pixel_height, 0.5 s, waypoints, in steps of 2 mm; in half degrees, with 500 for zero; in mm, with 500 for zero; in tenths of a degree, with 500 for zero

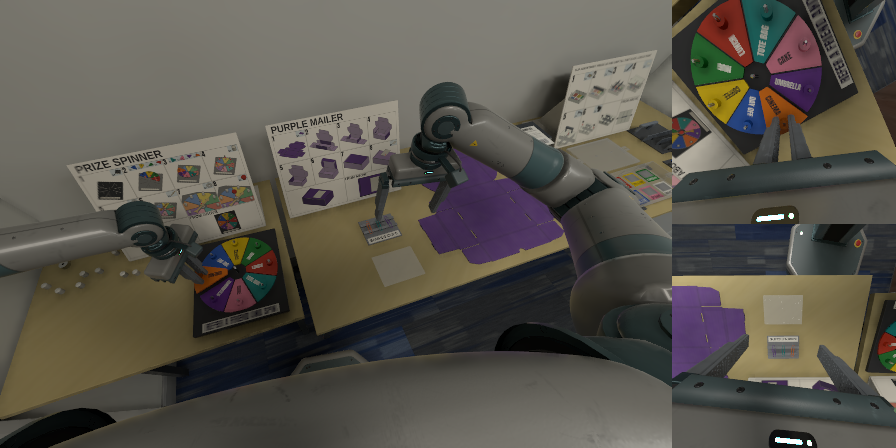R 172 498 371, 0 100 0, -99 0 -17, 128. L -376 666 269, 0 100 0, -12 0 -99, 16. Base. Camera 1517, 0 83 55, 100 0 0

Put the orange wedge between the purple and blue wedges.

R405209510 L201277418500502500484 B500500500
